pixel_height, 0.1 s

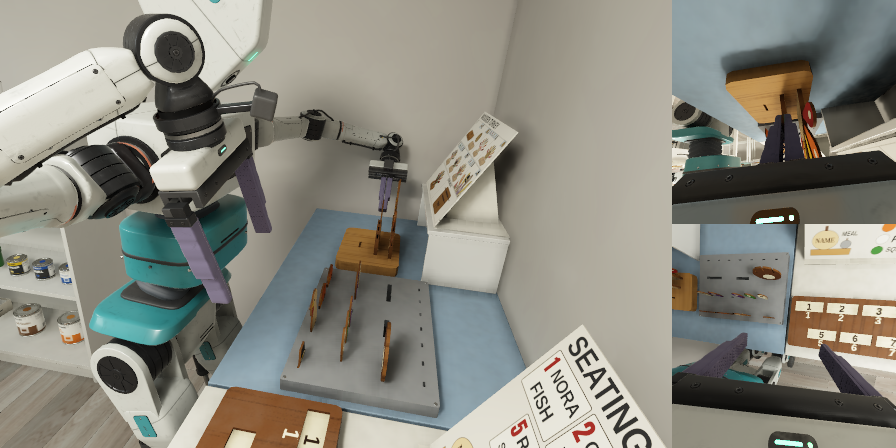R -107 250 468, 22 95 21, -20 25 -95, 128. L 182 436 1202, -13 66 -74, 98 0 -18, 3. Base. Camera 531, 3 39 92, 100 -7 0

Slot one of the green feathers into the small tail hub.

R242255280 L382208092500500500497 B500500500
